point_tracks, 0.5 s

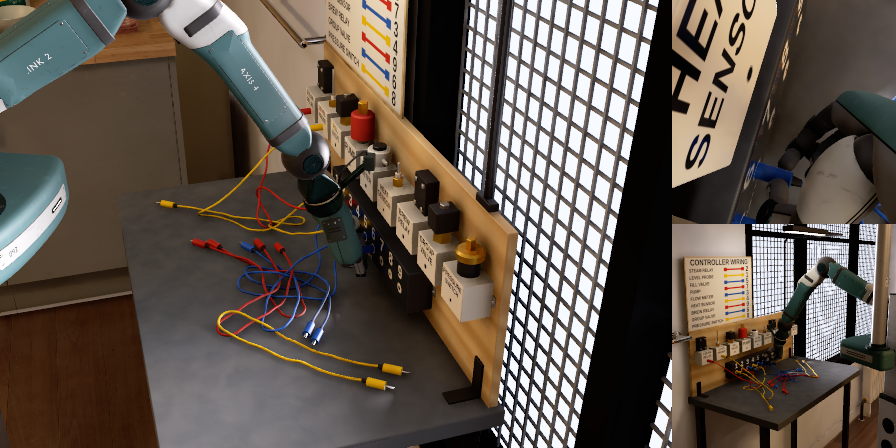R 45 48 1430, 32 24 92, 10 95 -28, 4, tips 18 33 107, 18 58 108, 7 45 62. Base. Camera 808, 0 -87 -50
0: (339.5, 235.6, 1.320)
1: (360.6, 244.5, 1.434)
2: (362.1, 257.7, 1.427)
3: (0.018, 0.033, 0.107)
4: (0.018, 0.058, 0.108)
5: (0.007, 0.045, 0.062)
base: (0.000, 0.000, 0.000)

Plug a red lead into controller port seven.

0: (319.6, 216.8, 1.296)
1: (328.7, 228.4, 1.415)
2: (336.4, 244.1, 1.405)
3: (0.018, 0.028, 0.106)
4: (0.017, 0.065, 0.108)
5: (0.007, 0.044, 0.072)
base: (0.000, 0.000, 0.001)
